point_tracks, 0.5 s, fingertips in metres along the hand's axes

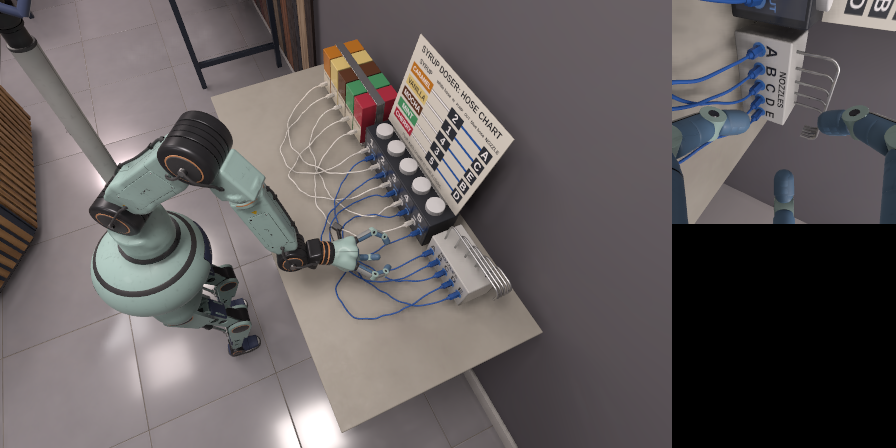R 127 83 1012, 94 6 35, 35 -19 -92, 60, tips 0 -38 141, 33 19 140, -33 19 140. Base. Camera 1086, -1 -49 -87
0: (340.7, 252.8, 0.970)
1: (376.2, 256.0, 1.048)
2: (390.3, 252.6, 0.975)
3 thumb: (0.000, -0.038, 0.141)
4 index: (0.033, 0.019, 0.140)
5 middle: (-0.033, 0.019, 0.140)
base: (0.000, 0.000, 0.000)

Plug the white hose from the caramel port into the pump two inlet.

0: (338.5, 253.5, 0.965)
1: (374.2, 256.7, 1.044)
2: (388.5, 253.2, 0.969)
3 thumb: (0.000, -0.039, 0.140)
